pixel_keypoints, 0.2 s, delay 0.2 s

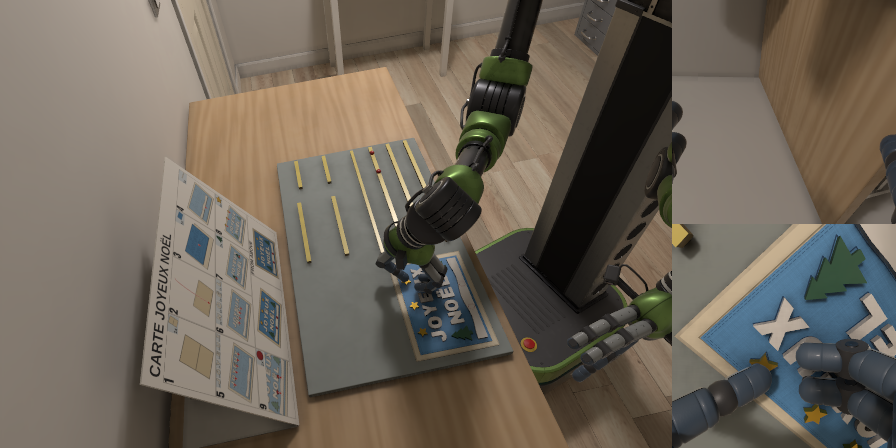R 148 113 882, 18 67 72, 89 20 -41, 15, tips 0 -16 129, 12 16 131, -12 16 130. L 343 190 631, -81 58 6, 39 48 79, 126, tips 0 75 145, 12 -74 147, -12 -74 147. Base. Camera 776, -9 -65 -76

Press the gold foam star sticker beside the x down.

R571524498566580500586588497t500499501i500501500m500500500 L819631500t500500500 B500500500
